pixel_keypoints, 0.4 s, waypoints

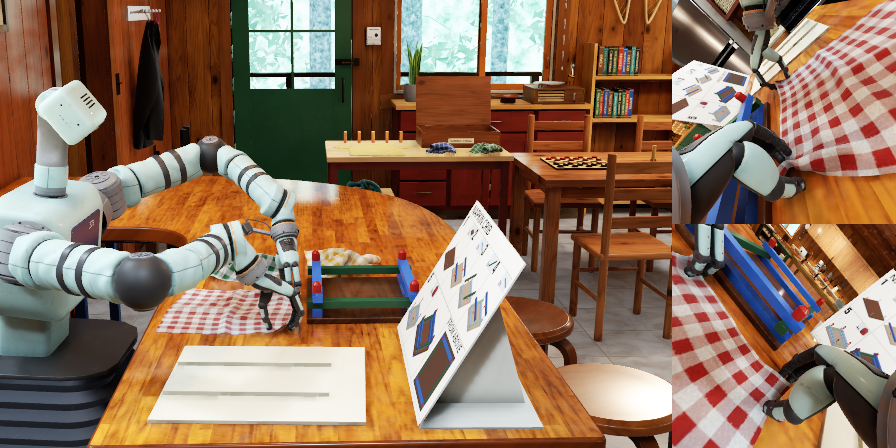R -111 199 1702, 0 97 25, 99 -4 14, 29, tips 13 18 104, 18 60 105, 3 60 105. L -108 147 1915, 0 97 25, -37 -23 90, 30, tips 13 -17 104, 18 -61 105, 3 -60 105. Base. Camera 1626, 0 -97 -24

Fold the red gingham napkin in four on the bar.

R443562500434648500456647500t500501500i500500500m500500500 L451519502448591504456602500t500500500i500499500m500501500 B500500500
